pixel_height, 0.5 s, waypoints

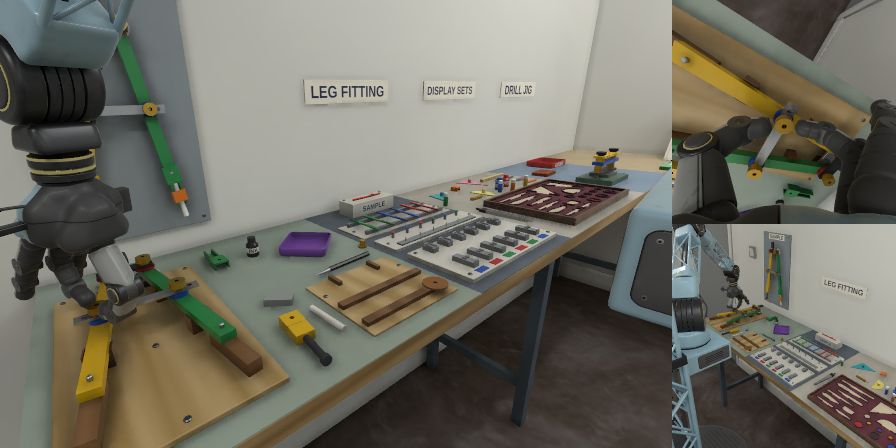R -322 243 396, -9 100 5, -88 -10 46, 28, tips 0 -27 157, 30 115 165, 0 24 160, -30 112 167. Camera 297, -1 33 95, 100 4 0

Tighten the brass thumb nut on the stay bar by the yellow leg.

R098309052500488501498t500502501i500510492m500499500r500513491
